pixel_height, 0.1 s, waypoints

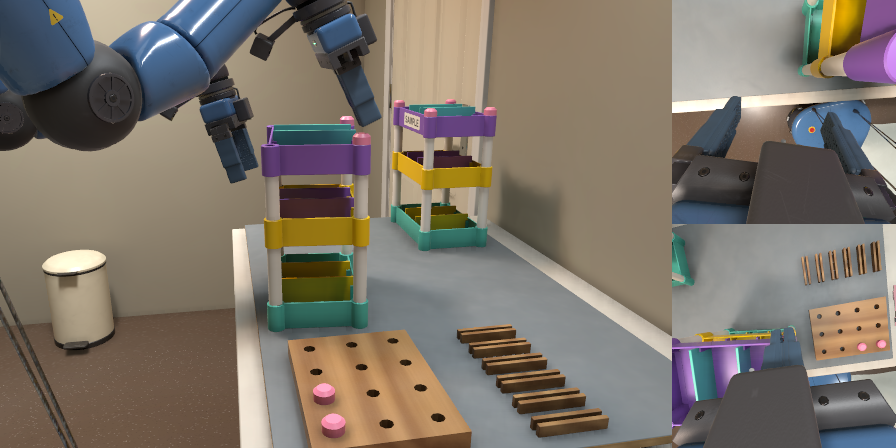R 40 77 748, 41 91 8, 19 0 -98, 2. L -164 196 981, 29 96 -2, -6 0 -100, 94. Base. Camera 394, 0 29 96, 100 0 0

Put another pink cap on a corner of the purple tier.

R365108323500501500504 L241166199500500500500 B500500500
